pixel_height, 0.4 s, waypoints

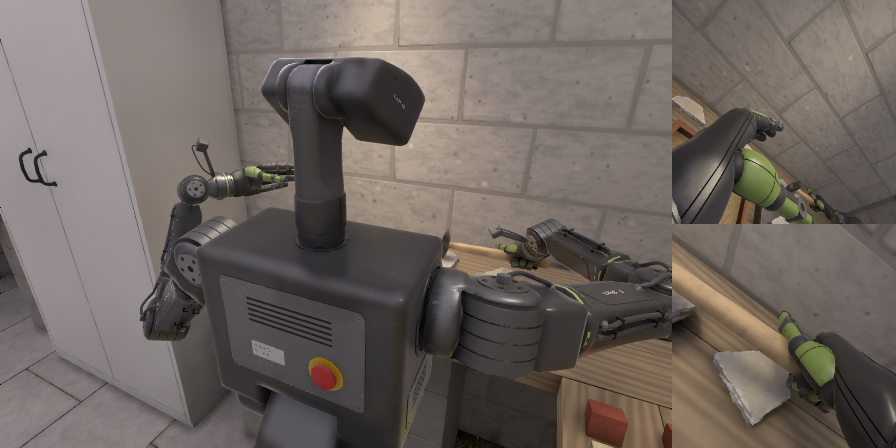R 459 565 908, -8 99 15, 35 -11 93, 0, tips 64 101 72, 22 34 64, 6 35 57, -11 33 56, -28 44 74. L -130 280 942, 99 0 -11, -11 -6 -99, 96, tips 15 12 123, 21 -106 124, 4 -106 125, -13 -107 122, -28 -104 102. Base. Camera 603, -1 41 91, 100 2 0

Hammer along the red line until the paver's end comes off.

R505222179525502539500t501495508i500500497m500502498r500501493l500499493 L285173323500500500500 B500500500
